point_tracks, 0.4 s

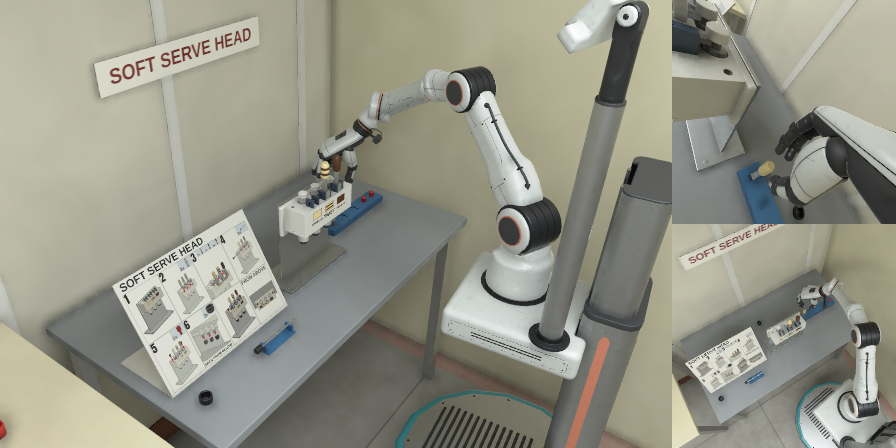R -1 -126 1996, -2 84 54, -100 -1 -1, 37, tips 21 37 177, 34 96 178, 8 96 178, -14 57 94, -31 56 85. Base. Camera 1128, 1 -85 -53
0: (335.1, 149.8, 1.932)
1: (343.4, 183.8, 1.997)
2: (325.7, 183.6, 1.996)
3: (0.021, 0.037, 0.177)
4: (0.034, 0.096, 0.178)
5: (0.008, 0.096, 0.178)
6: (-0.014, 0.057, 0.094)
7: (-0.031, 0.056, 0.085)
base: (0.000, 0.000, 0.000)

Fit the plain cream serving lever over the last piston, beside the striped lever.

0: (332.4, 161.1, 1.949)
1: (341.2, 194.4, 2.013)
2: (322.6, 194.3, 2.013)
3: (0.021, 0.035, 0.177)
4: (0.034, 0.097, 0.178)
5: (0.008, 0.097, 0.178)
6: (-0.014, 0.058, 0.094)
7: (-0.030, 0.056, 0.084)
